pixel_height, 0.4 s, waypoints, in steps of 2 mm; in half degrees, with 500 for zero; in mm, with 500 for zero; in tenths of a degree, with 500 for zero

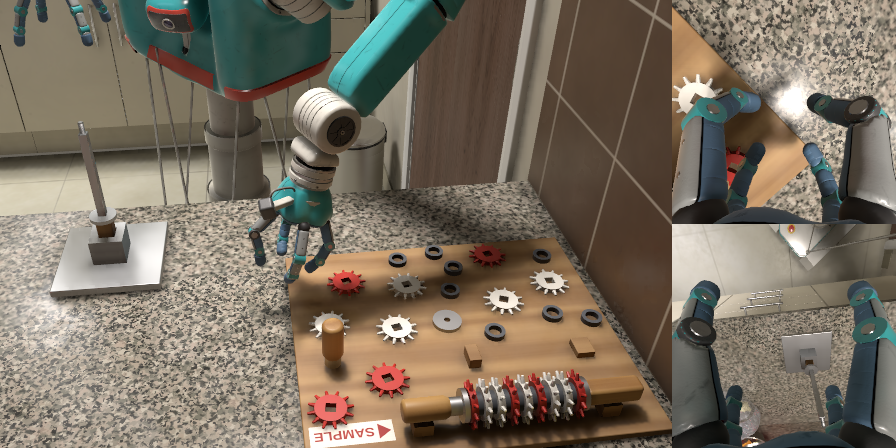R -430 390 1063, 0 100 0, 71 0 -70, 126, tips 0 -73 123, 72 0 123, 0 72 123, -72 0 123. L -70 615 753, -27 95 -17, -94 -30 -17, 57, tips 0 35 123, 35 0 123, 0 -35 123, -35 0 123. Base. Camera 1568, 0 59 81, 100 0 0

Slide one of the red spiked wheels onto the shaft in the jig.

R063026589 L343263465524476470501i500500500m500500500r500500500 B500500500
